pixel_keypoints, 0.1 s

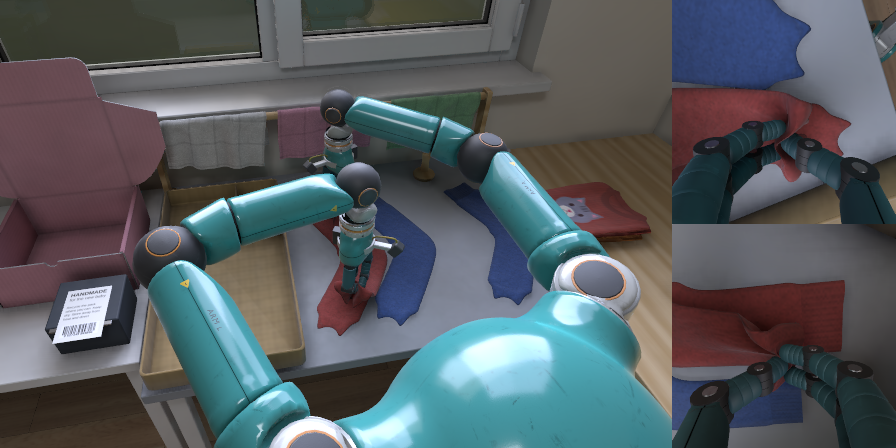R 8 -57 1085, 2 75 66, -54 -55 63, 0, tips 0 -5 142, 12 4 143, -12 7 145. L 36 117 882, 0 76 66, -34 62 -71, 0, tips 0 6 142, 12 -6 144, -12 -7 144. Base. Camera 721, 0 -76 -65

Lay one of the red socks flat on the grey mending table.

R496406507500472506495466506t500524484i500483491m500480490 L512531508509604507512593507t500477485i500519490m500520490 B500500500
